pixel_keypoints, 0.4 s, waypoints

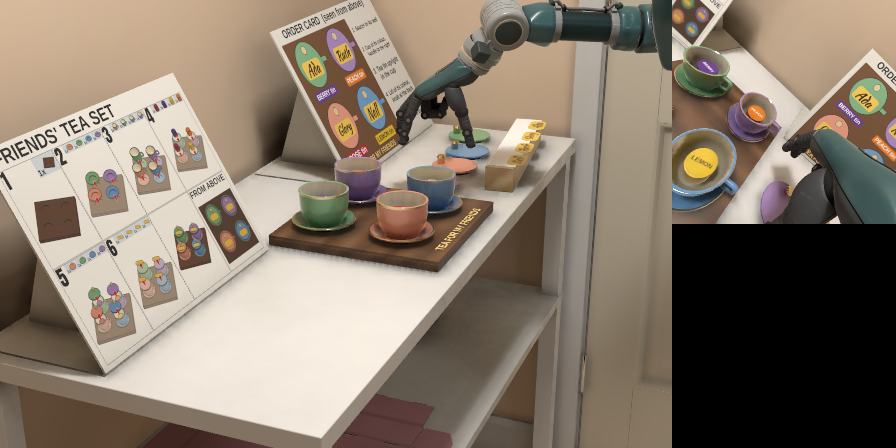R 168 -143 1857, 2 93 36, -95 -9 29, 96, tips 15 -10 124, 24 103 125, 6 104 125, -10 40 67, -22 39 60. Base. Camera 1433, -2 -93 -36

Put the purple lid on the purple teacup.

R602299546633404545569395546t500500500i500500501m500500500r500500500l500499500 B500500500
